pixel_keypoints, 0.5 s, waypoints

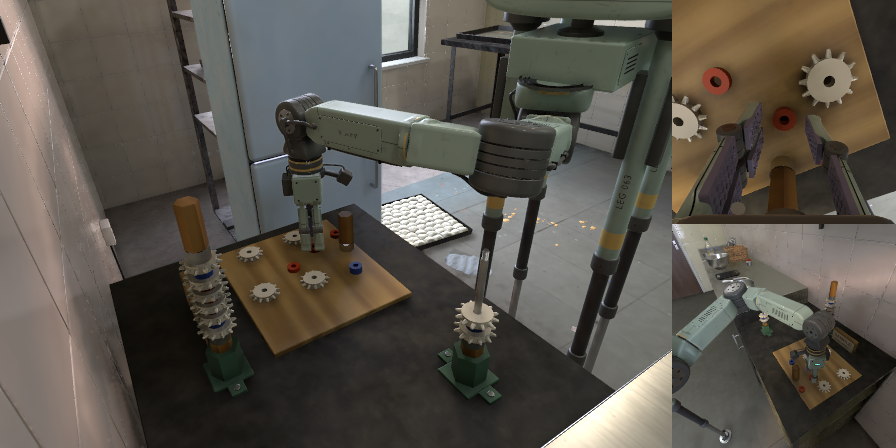R -48 23 903, 5 86 51, -4 -51 86, 41. Base. Camera 525, -5 -86 -51

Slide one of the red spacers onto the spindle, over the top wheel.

R472447509477534519477518498 B500500500
